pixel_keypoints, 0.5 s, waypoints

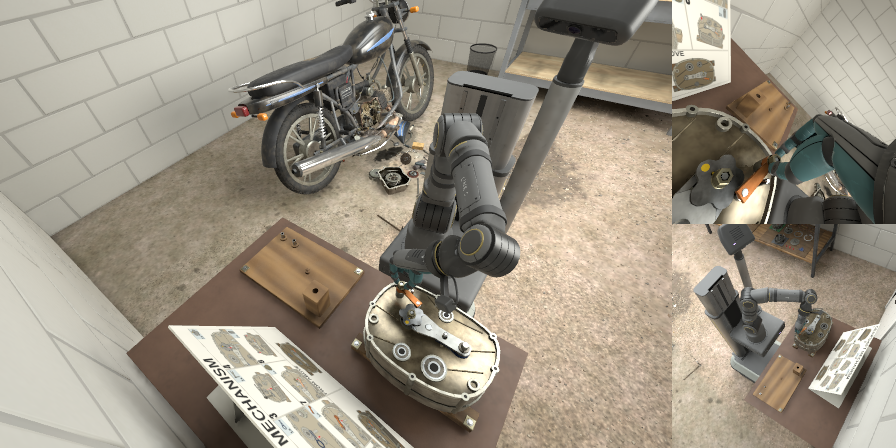R 132 117 636, 2 66 75, -76 -48 44, 3, tips 12 28 105, 13 50 107, 5 38 53. Base. Camera 695, -6 -68 -73

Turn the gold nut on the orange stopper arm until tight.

R574532501571593497558579505t500491500i499509498m500498503 B500500500
